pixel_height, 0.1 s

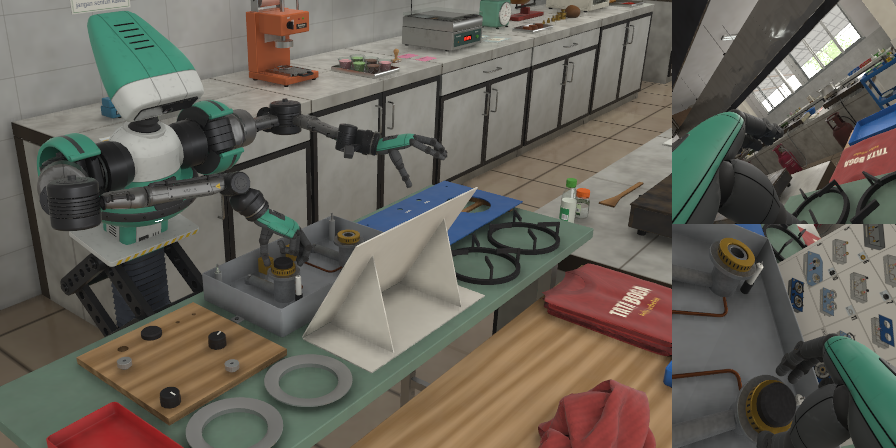R -122 762 1557, -1 100 0, 99 1 16, 58, tips 15 10 124, 24 83 126, 6 83 125, -10 41 65, -21 39 59. L 225 649 1849, 68 71 -19, -68 71 18, 96, tips 15 12 123, 21 -106 124, 4 -106 125, -13 -107 122, -28 -104 102. Base. Camera 872, 0 40 92, 100 0 0

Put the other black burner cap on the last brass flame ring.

R283255121500500500499t500500500i500500500m500500500r500500500l500500500 L424169222i500500500m500500500 B500500500
